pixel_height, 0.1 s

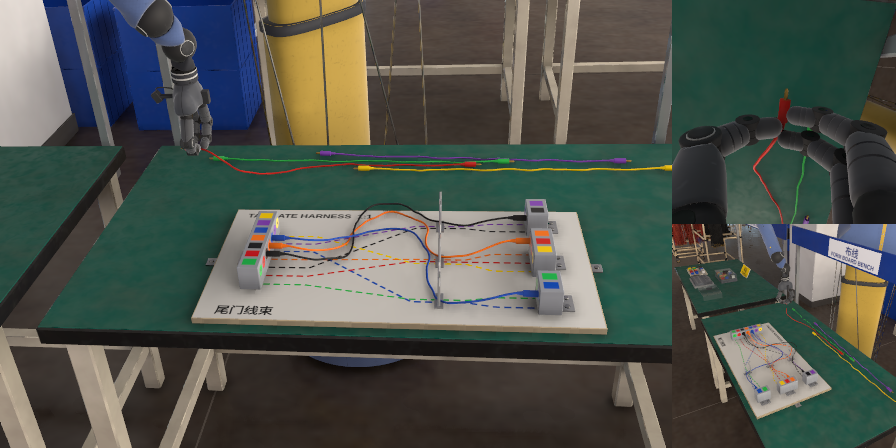R -385 826 1717, 0 100 3, 12 -3 99, 0, tips 0 -14 159, 15 12 161, -15 4 160. Base. Camera 882, -3 52 85, 100 6 0

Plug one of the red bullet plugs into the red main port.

R211143076503499501501t500512493i500488494m500491495 B500500500
